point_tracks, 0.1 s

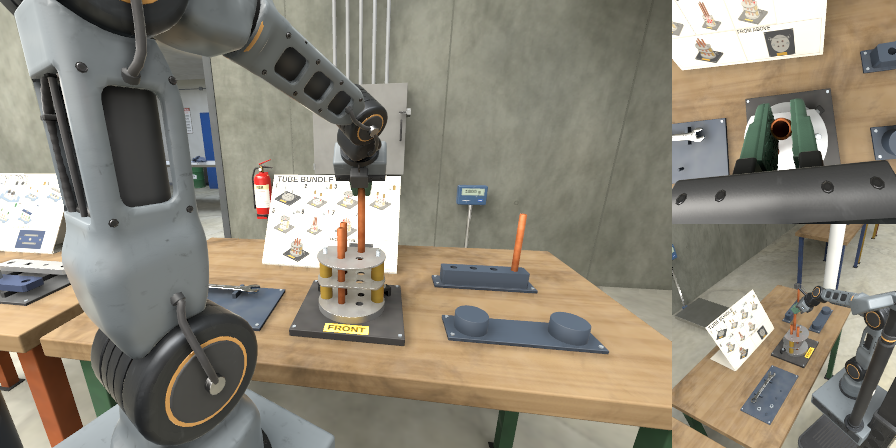R 54 -81 641, 11 47 87, 99 2 -13, 15. Base. Camera 392, -1 -96 -28
0: (358.5, 144.6, 0.536)
1: (352.3, 184.5, 0.643)
2: (369.1, 184.5, 0.638)
base: (0.000, 0.000, 0.000)

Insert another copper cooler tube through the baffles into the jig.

0: (358.4, 157.4, 0.542)
1: (355.8, 194.8, 0.648)
2: (365.3, 194.9, 0.646)
